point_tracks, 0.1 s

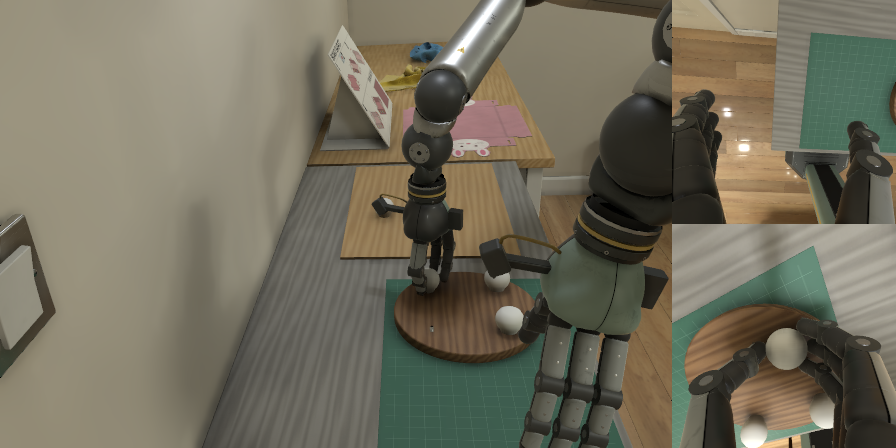R 152 88 1060, 6 89 45, 45 -43 78, 38, tips 0 -26 146, 23 21 146, 0 30 147, -23 21 147. L 187 141 568, -19 86 48, 11 -47 88, 126, tips 0 76 145, 23 -74 147, 0 -74 147, -23 -74 147. Base. Camera 617, -7 -89 -45
0: (425.9, 211.4, 1.006)
1: (419.7, 284.6, 1.037)
2: (431.5, 267.3, 1.083)
3: (0.000, -0.026, 0.146)
4: (0.023, 0.021, 0.146)
5: (0.000, 0.030, 0.147)
6: (-0.023, 0.021, 0.147)
10: (594.8, 270.4, 0.511)
11: (529.6, 329.9, 0.632)
12: (559.8, 443.0, 0.504)
13: (0.000, 0.076, 0.145)
14: (0.023, -0.074, 0.147)
15: (0.000, -0.074, 0.147)
16: (-0.023, -0.074, 0.147)
base: (0.000, 0.000, 0.000)

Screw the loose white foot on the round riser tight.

0: (425.4, 211.1, 1.006)
1: (418.7, 280.9, 1.047)
2: (431.7, 270.0, 1.075)
3: (0.000, -0.006, 0.138)
4: (0.023, 0.013, 0.143)
5: (0.000, 0.015, 0.143)
6: (-0.023, 0.012, 0.144)
10: (595.0, 270.3, 0.511)
11: (529.8, 330.1, 0.632)
12: (560.0, 442.9, 0.504)
